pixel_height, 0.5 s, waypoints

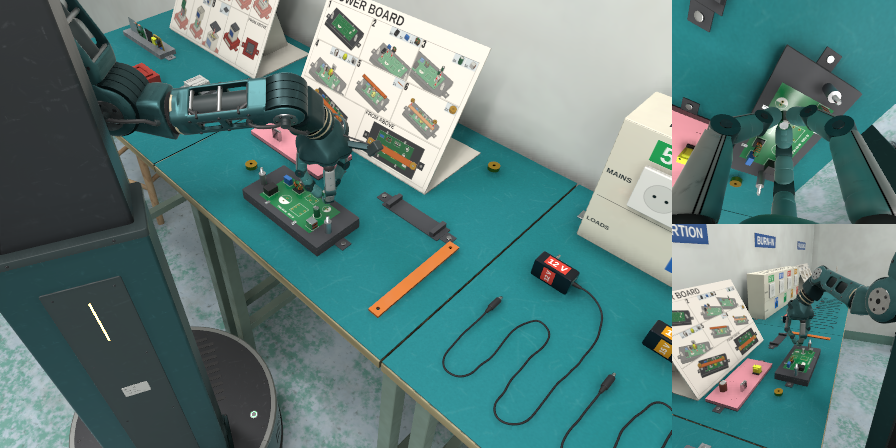R -32 683 766, 0 100 0, -73 0 -68, 7, tips 0 -12 152, 10 6 153, -11 6 153. Base. Camera 754, -1 71 71, 100 2 0

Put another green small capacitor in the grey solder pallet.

R326198051501499502493t500508496i489494493m511493493 B500500500
